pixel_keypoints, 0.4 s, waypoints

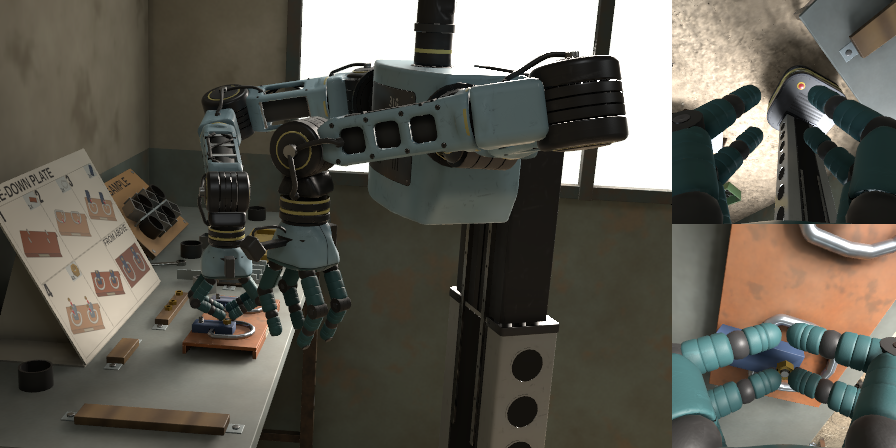R -185 162 1445, -4 97 24, 97 -2 24, 2, tips 19 -9 109, 19 9 109, -19 10 109, -19 -10 109. L -42 125 1048, -4 97 23, -70 -19 69, 33, tips 19 25 131, 19 -25 131, -19 -25 131, -19 25 131. Base. Camera 546, 4 -97 -24

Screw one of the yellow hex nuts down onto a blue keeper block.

R401542496397643503403647490t500502499i500497499m500498498r500503498 L467510500449642502480661499t500500500i500500500m500499500r500500500 B500500500
